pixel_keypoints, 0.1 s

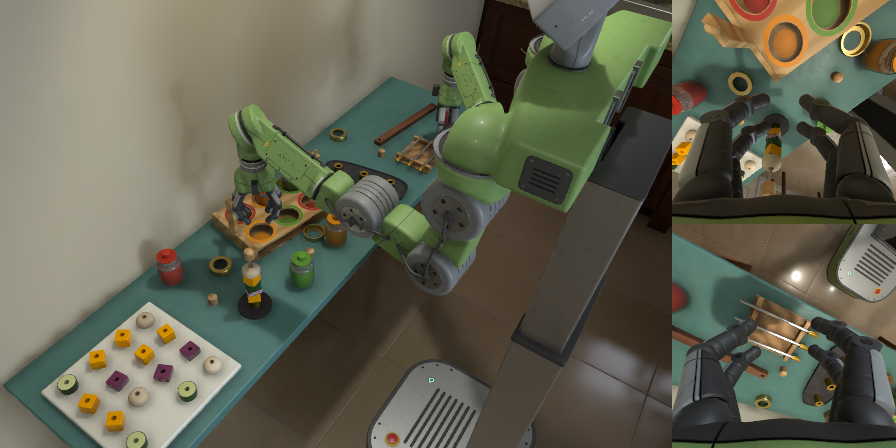R 328 -295 1723, -2 71 70, -13 69 -71, 60, tips 18 -38 147, 18 38 147, -18 38 147, -18 -38 146. L -187 -24 1374, -3 71 70, 99 -6 11, 32, tips 18 24 147, 18 -24 146, -18 -24 146, -18 24 146. Base. Camera 1131, 3 -71 -70

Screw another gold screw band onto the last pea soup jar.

R613301501607341502607365499t500499500i500501500m500500500r500500500 L407440510426495510397499508t500512500i500488500m500488500r500512500 B500500500
